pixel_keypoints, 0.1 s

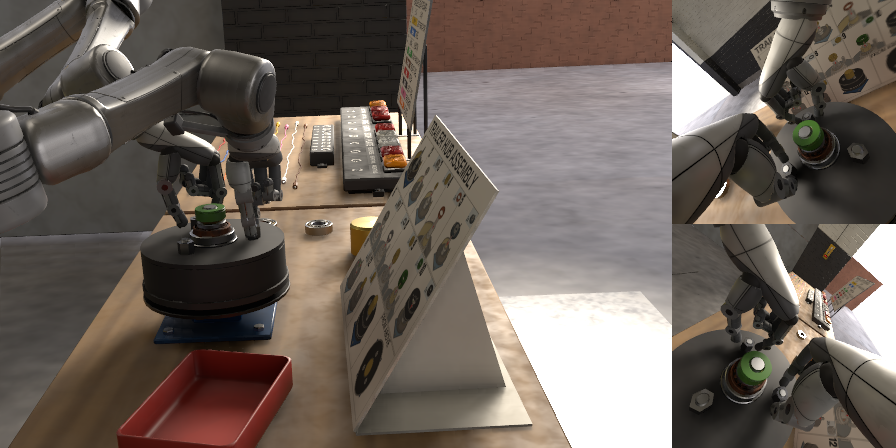R -117 1 1163, 4 96 28, 7 -28 96, 14, tips 15 30 134, 17 72 136, 7 47 75, -11 43 68. L -203 -12 1213, 4 95 31, -95 13 -29, 13, tips 15 -31 134, 17 -71 135, 7 -48 73, -11 -44 64. Base. Camera 487, -4 -95 -30

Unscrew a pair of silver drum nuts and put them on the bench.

R410373498410504504422495497t500503501i499495500m499500505r500500504 L352365502351487507369487495t501497500i499502500m500501508r500500507 B500500500
